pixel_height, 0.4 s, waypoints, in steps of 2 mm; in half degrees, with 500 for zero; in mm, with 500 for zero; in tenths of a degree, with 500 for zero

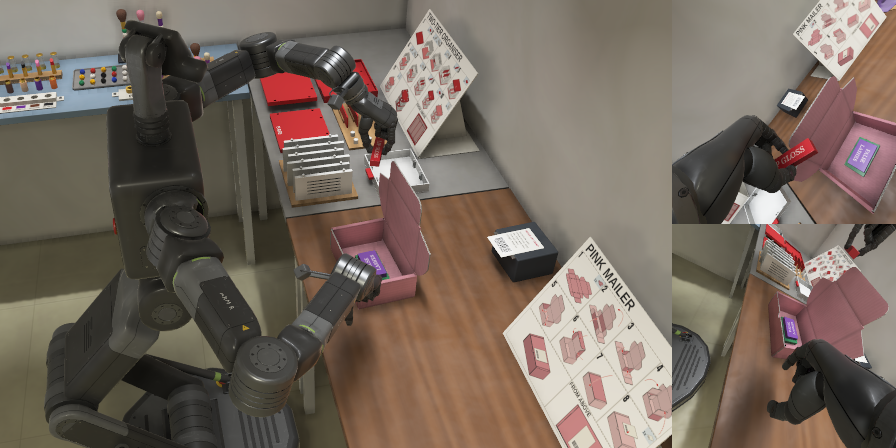R 47 1176 1113, 0 100 0, 20 0 98, 34, tips 15 13 124, 15 81 126, 6 44 74, -10 41 66, -22 39 60. L 108 1002 1451, 1 100 0, -99 1 16, 9, tips 15 -30 124, 15 -61 125, 6 -45 63, -10 -43 56, -22 -42 51. Base. Camera 2088, 1 65 76, 100 -1 0

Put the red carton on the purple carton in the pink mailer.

R351307456500500500499t500500500i500500500m500500500r500499499l501500500 L369180513500480502491t501489497i502511497m500500500r500500500l500500500 B500500500
